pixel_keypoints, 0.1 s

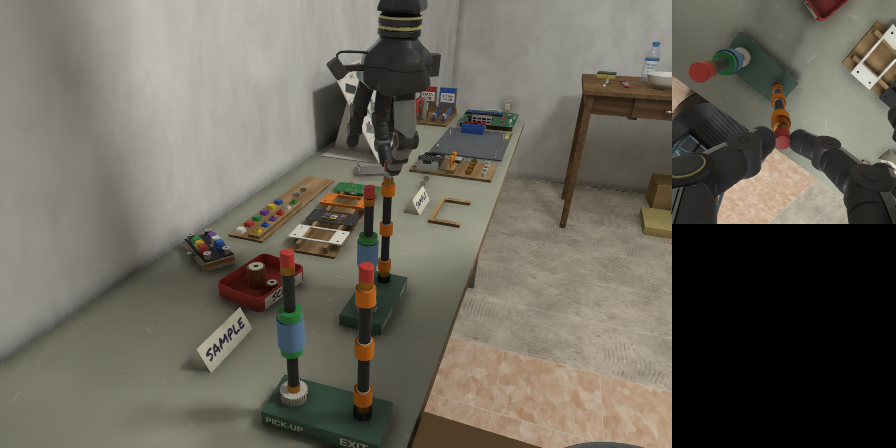R 83 -106 784, -2 87 49, -26 -47 84, 10, tips 0 -19 176, 30 97 176, 0 14 178, -30 96 176. Camera 499, 0 -90 -43

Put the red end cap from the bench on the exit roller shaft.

R558288504555406509550399498t500511496i500500500m500482493r500500500
